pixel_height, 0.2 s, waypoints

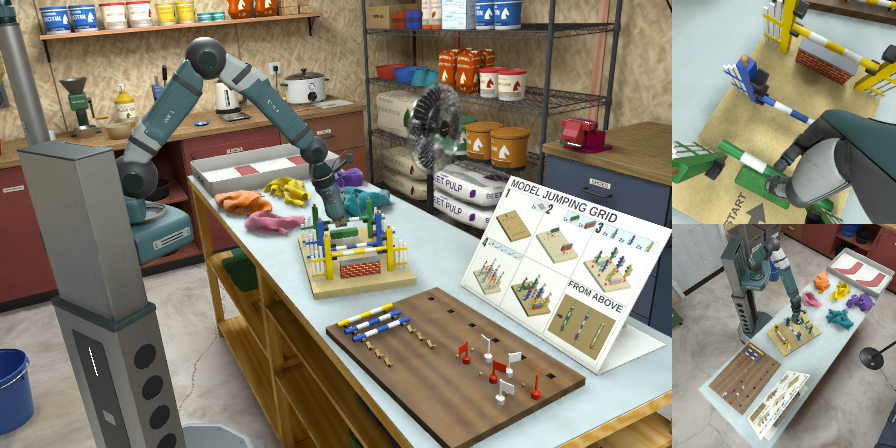R -20 580 1481, 20 73 65, 8 65 -76, 0, tips 15 36 124, 16 59 125, 7 44 67. Base. Camera 684, -3 37 93, 100 7 0

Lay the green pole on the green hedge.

R342218104500499500499t500505499i501496499m500499501 B500500500
